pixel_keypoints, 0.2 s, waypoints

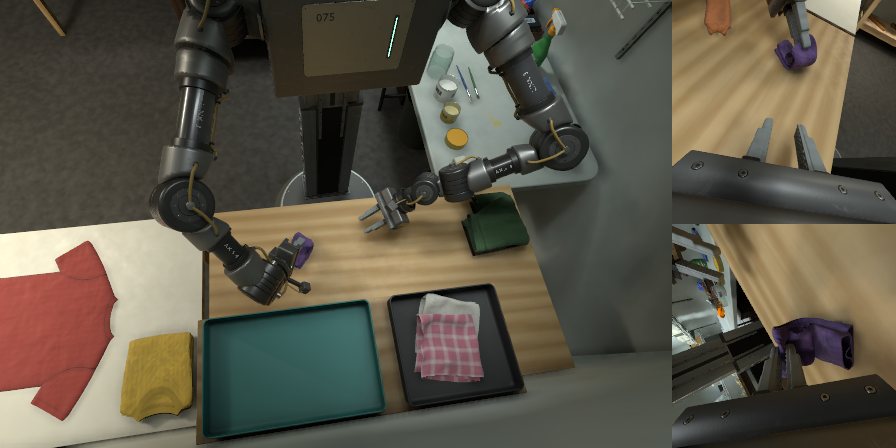R -104 57 1025, 33 -44 83, -30 79 54, 8. L 88 -1 1044, -72 45 53, -35 -89 28, 31. Base. Camera 1831, 5 -38 -92

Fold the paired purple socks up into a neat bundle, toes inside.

R442568502463528501461535497 L561469500
